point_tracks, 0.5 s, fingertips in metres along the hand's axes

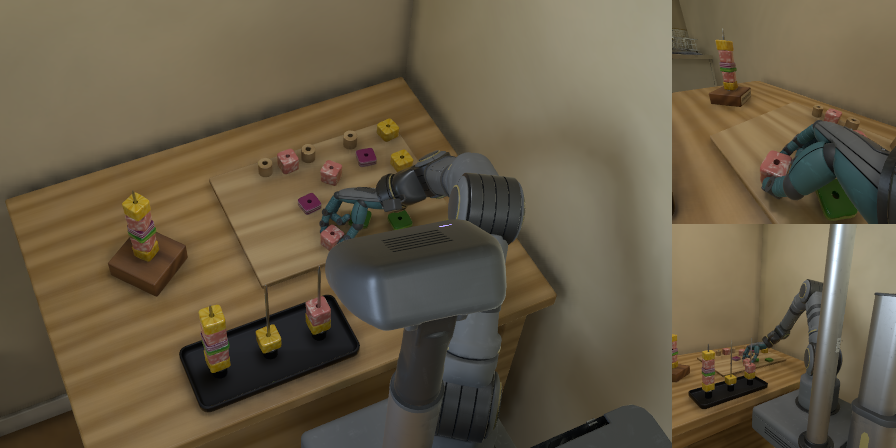R -5 18 1680, -46 83 31, -72 -55 41, 17, tips 13 18 105, 13 59 106, 5 37 62. Base. Camera 1368, 2 -62 -79
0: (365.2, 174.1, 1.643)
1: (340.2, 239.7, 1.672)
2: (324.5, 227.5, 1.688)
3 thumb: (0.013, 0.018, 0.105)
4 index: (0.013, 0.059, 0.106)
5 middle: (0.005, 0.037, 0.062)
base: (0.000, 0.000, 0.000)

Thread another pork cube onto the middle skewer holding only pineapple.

0: (365.6, 166.9, 1.628)
1: (337.0, 230.6, 1.661)
2: (327.9, 223.6, 1.670)
3 thumb: (0.014, 0.028, 0.103)
4 index: (0.014, 0.050, 0.103)
5 middle: (0.005, 0.037, 0.058)
